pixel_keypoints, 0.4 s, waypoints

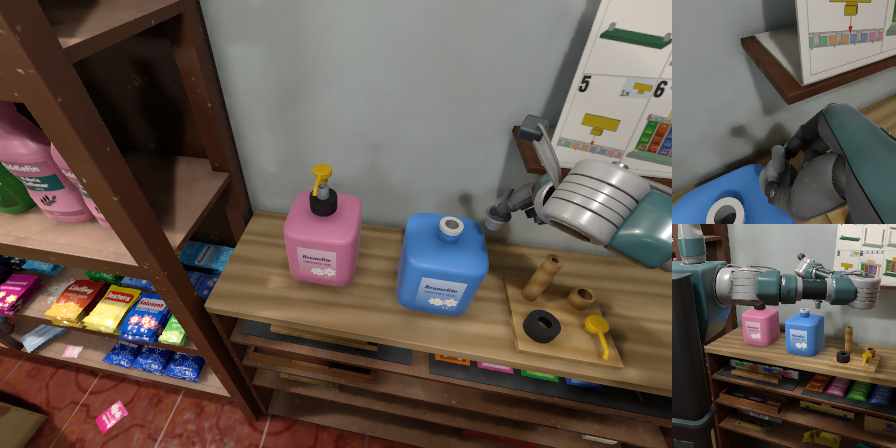R 292 -31 565, -31 24 92, 83 -40 38, 10, tips 15 29 124, 15 62 125, 7 45 63, -10 42 56, -22 41 51. Base. Camera 651, 0 -71 -71

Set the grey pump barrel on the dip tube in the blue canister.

R681421530622463527630456520t502520494i503481493m500500500r499500500l500500500 B500500500
